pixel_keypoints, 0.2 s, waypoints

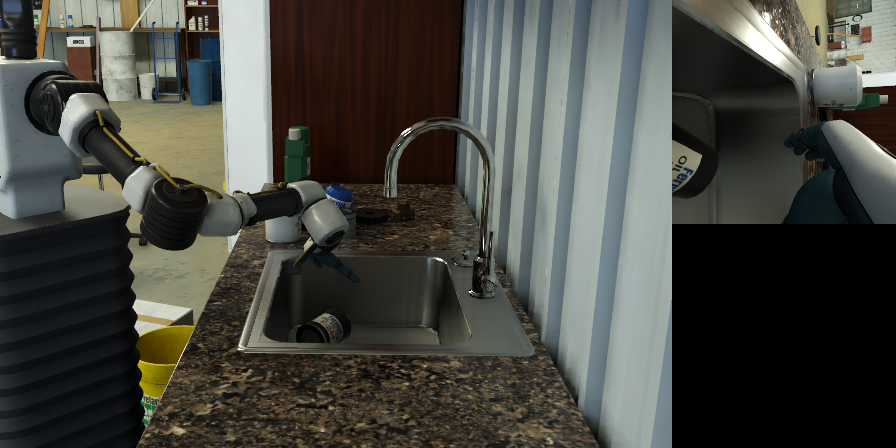R 2 100 1642, 49 60 63, -62 -26 74, 96, tips 15 -12 123, 21 106 124, 4 106 125, -13 107 122, -28 105 102. Camera 1485, 0 -96 -29

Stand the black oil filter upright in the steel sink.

R469533495515586504476566497t500500500i500500500m500500500r500500500l500500500
